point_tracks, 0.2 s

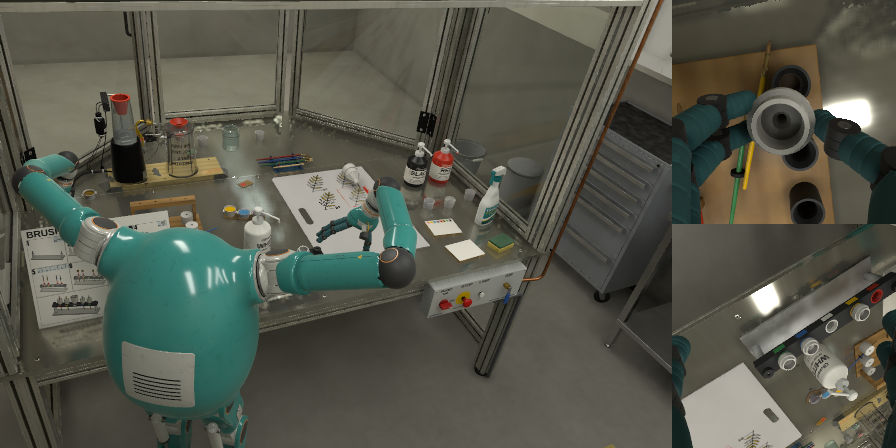R 21 59 1622, -49 64 59, -87 -35 -35, 126, tips 0 -75 146, 12 74 147, -12 74 147. L -987 -26 1971, -40 77 50, -17 -59 79, 34, tips 0 25 144, 12 -26 146, -12 -26 146. Base. Camera 1334, 11 -81 -58
0: (363.7, 216.6, 1.551)
1: (363.5, 251.7, 1.647)
2: (320.0, 234.9, 1.596)
3: (0.000, -0.075, 0.146)
4: (0.012, 0.074, 0.147)
5: (-0.012, 0.074, 0.147)
10: (60.8, 188.3, 1.911)
11: (57.3, 211.2, 1.992)
12: (54.0, 220.1, 1.950)
13: (0.000, 0.025, 0.144)
14: (0.012, -0.026, 0.146)
15: (-0.012, -0.026, 0.146)
base: (0.000, 0.000, 0.000)

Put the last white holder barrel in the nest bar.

0: (363.8, 216.8, 1.552)
1: (363.6, 251.9, 1.648)
2: (320.1, 235.0, 1.597)
10: (74.4, 188.0, 1.905)
11: (69.8, 212.5, 1.978)
12: (67.8, 218.9, 1.948)
13: (0.000, -0.003, 0.132)
14: (0.012, -0.003, 0.138)
15: (-0.012, -0.003, 0.138)
